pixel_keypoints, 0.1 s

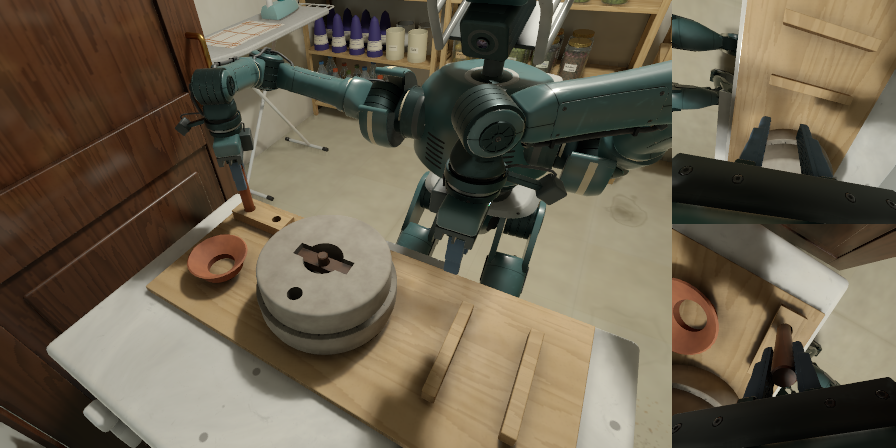R -206 -95 824, 8 74 67, -15 -66 74, 22. L 173 44 541, 7 73 68, -50 61 -61, 33. Base. Camera 588, -8 -74 -67

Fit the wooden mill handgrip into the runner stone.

R390360501405438510405430491 L675440470649562473659525475 B500500500
